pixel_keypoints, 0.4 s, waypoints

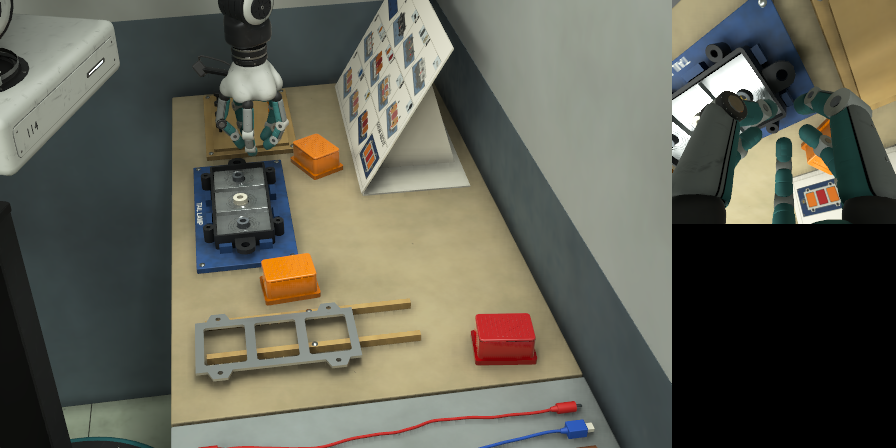R -142 -149 1672, 1 83 56, 97 -14 19, 32, tips 0 -24 147, 28 -9 147, 14 20 147, -14 19 147, -31 -10 147. Base. Camera 901, -3 -82 -57

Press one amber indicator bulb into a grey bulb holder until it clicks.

R428219581422312577444303580t500500500i495502500m500500500r500500500l508502500 B500500500
